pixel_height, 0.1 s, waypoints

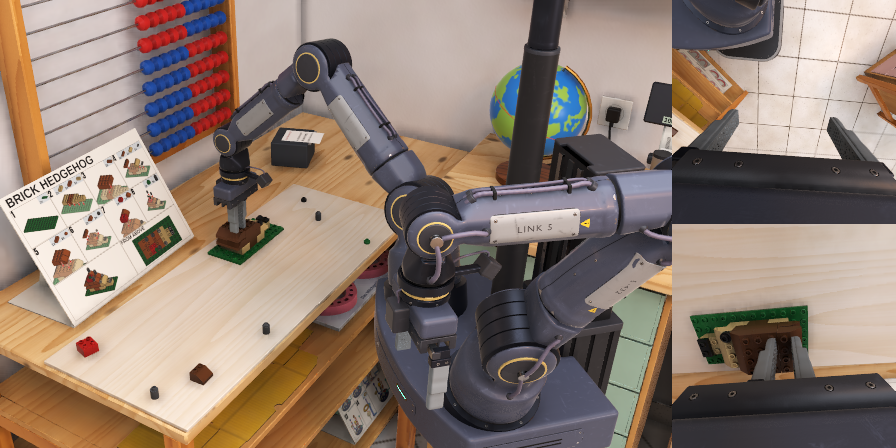R -217 932 1605, 0 100 0, -48 0 -88, 18. L 119 683 805, 0 100 0, 26 0 -97, 110. Base. Camera 1021, 1 50 87, 100 -1 0

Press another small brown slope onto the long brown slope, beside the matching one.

R237223093500500500500 L418368337500500500500 B500500500
